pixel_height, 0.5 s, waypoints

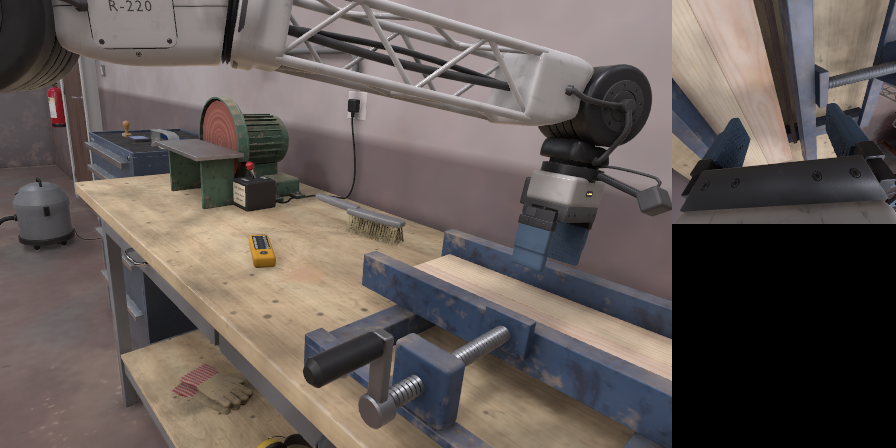R 283 204 536, -12 99 -10, -76 -16 -63, 94. Camera 379, 1 31 95, 100 -5 0

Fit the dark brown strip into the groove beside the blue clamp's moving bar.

done
